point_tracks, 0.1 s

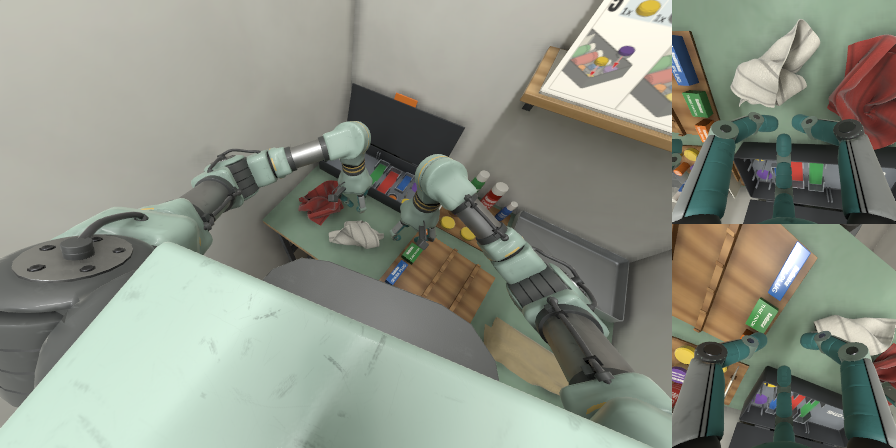R 205 26 666, 0 50 87, -79 -53 30, 45, tips 0 -30 147, 26 15 146, -26 15 146. L 66 -61 732, 13 56 82, -97 -10 22, 17, tips 0 19 144, 14 -8 142, -13 -8 143. Base. Head 22 60. Camera 1526, 0 -50 -87
0: (420.2, 209.0, 0.562)
1: (417.0, 238.2, 0.657)
2: (396.9, 226.0, 0.676)
3: (0.000, -0.030, 0.147)
4: (0.026, 0.015, 0.146)
5: (-0.026, 0.015, 0.146)
10: (353.6, 175.8, 0.634)
11: (350.3, 203.1, 0.736)
12: (362.0, 204.1, 0.728)
13: (0.000, 0.019, 0.144)
14: (0.014, -0.008, 0.142)
15: (-0.013, -0.008, 0.143)
base: (0.000, 0.000, 0.000)
head: (0.384, 1.047)

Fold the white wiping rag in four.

0: (420.2, 209.0, 0.562)
1: (417.1, 238.3, 0.657)
2: (396.9, 226.0, 0.676)
5: (-0.026, 0.016, 0.146)
10: (351.0, 175.8, 0.644)
11: (348.7, 203.8, 0.746)
12: (365.4, 206.1, 0.725)
13: (0.000, 0.026, 0.146)
14: (0.023, -0.013, 0.146)
15: (-0.022, -0.013, 0.147)
